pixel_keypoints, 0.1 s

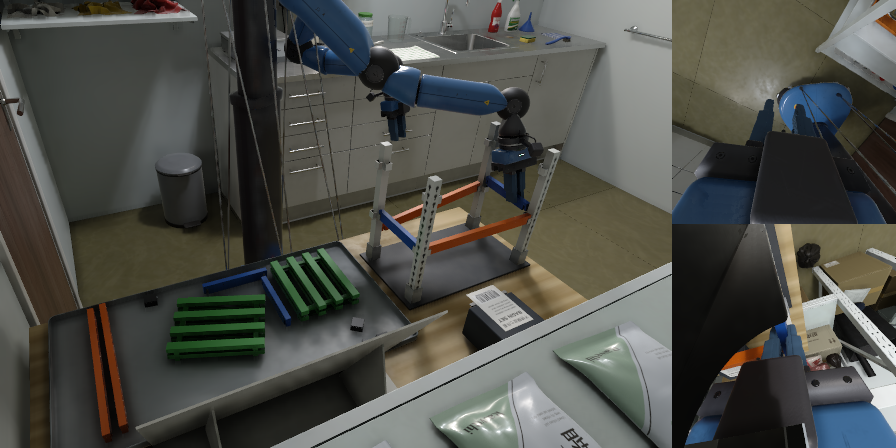R 440 -68 1143, 16 93 34, 91 -27 31, 11. L 209 -299 1567, 16 89 42, -70 40 -60, 29. Base. Camera 730, 5 -83 -56

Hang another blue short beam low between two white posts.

R676388501674460504681456502 L557313500 B500500500
